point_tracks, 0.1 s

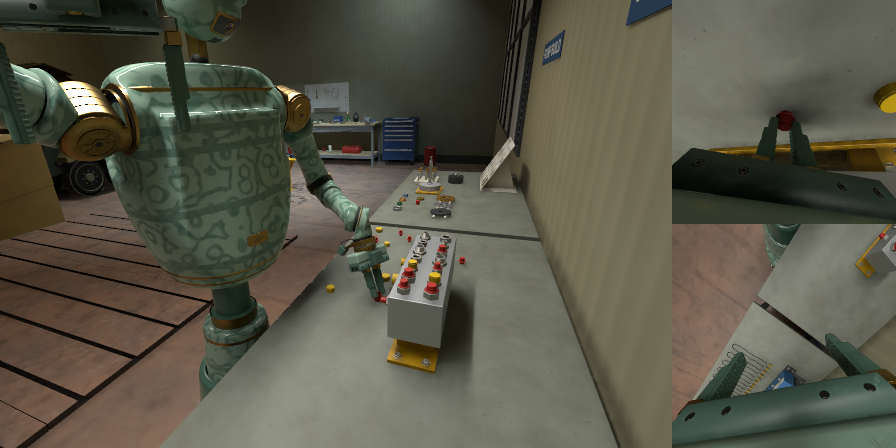R -201 -89 301, 4 94 34, 88 -19 43, 110. L 116 187 950, 28 96 0, 79 -23 58, 18. Base. Camera 1395, -4 -94 -34
0: (65.2, -41.3, 0.260)
1: (12.9, 128.0, 0.274)
2: (186.3, 117.8, 0.329)
10: (364.7, 248.9, 0.950)
11: (381.6, 288.1, 0.961)
12: (371.8, 292.7, 0.939)
base: (0.000, 0.000, 0.000)

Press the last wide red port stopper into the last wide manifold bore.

0: (65.3, -41.2, 0.260)
1: (12.9, 128.1, 0.273)
2: (186.5, 117.9, 0.329)
10: (364.5, 244.9, 0.946)
11: (379.2, 285.3, 0.952)
12: (374.0, 287.7, 0.940)
